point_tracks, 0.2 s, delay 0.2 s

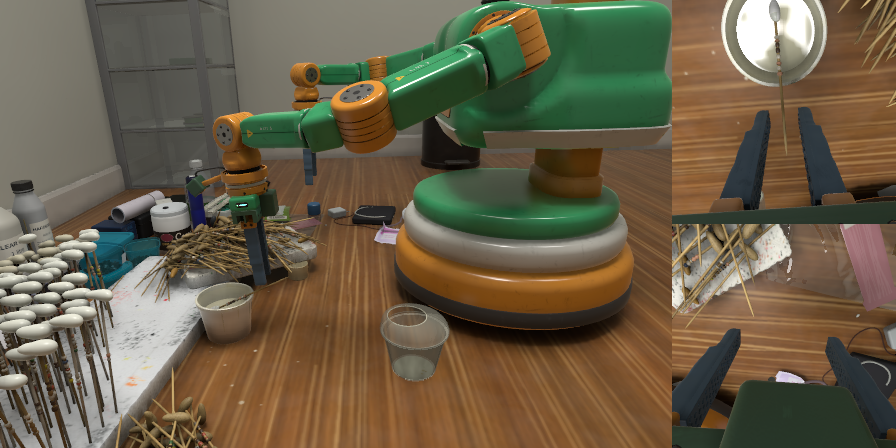R -59 -117 1085, 4 94 34, 6 -34 94, 80. L -120 79 739, 11 94 32, 6 -33 94, 26. Camera 428, -4 -94 -33
0: (307.2, 123.3, 1.044)
1: (307.8, 179.4, 1.038)
2: (312.3, 169.4, 1.132)
10: (248.7, 201.0, 0.700)
11: (264.2, 265.7, 0.760)
12: (258.1, 277.7, 0.717)

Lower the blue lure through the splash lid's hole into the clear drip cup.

0: (307.2, 123.3, 1.044)
1: (307.9, 179.5, 1.038)
2: (312.3, 169.4, 1.132)
10: (268.6, 208.7, 0.703)
11: (275.9, 272.5, 0.764)
12: (270.6, 285.0, 0.721)
